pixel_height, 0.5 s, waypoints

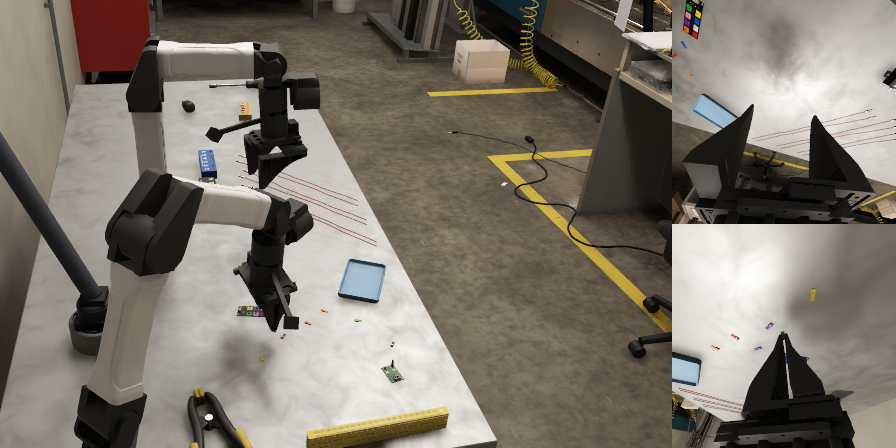R -76 826 972, -8 98 20, -86 3 -51, 4. L -135 683 1279, 4 100 -5, -38 6 92, 75. Camera 865, 3 53 85, 100 -5 0

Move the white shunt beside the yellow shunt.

R262326030498477503497 L255176182500500500500
